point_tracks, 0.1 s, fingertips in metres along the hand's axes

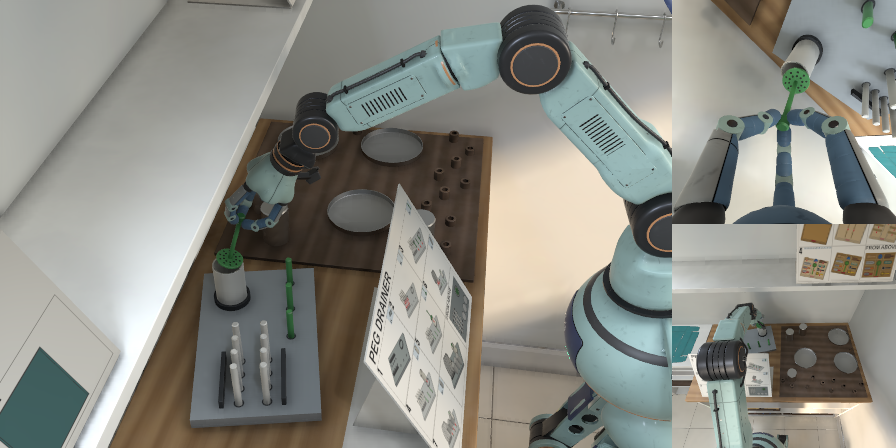R -166 -12 1458, -54 59 60, 3 72 -69, 10, tips 0 -13 146, 11 7 145, -12 7 145. Base. Camera 1148, -2 -77 -64
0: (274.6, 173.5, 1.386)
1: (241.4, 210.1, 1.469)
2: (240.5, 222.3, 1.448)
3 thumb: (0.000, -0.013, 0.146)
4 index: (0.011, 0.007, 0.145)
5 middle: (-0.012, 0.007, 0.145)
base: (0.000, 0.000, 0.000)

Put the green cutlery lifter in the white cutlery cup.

0: (275.0, 174.0, 1.388)
1: (241.3, 212.1, 1.466)
2: (240.7, 220.3, 1.453)
3 thumb: (0.000, 0.004, 0.136)
4 index: (-0.007, -0.005, 0.132)
5 middle: (0.007, -0.007, 0.132)
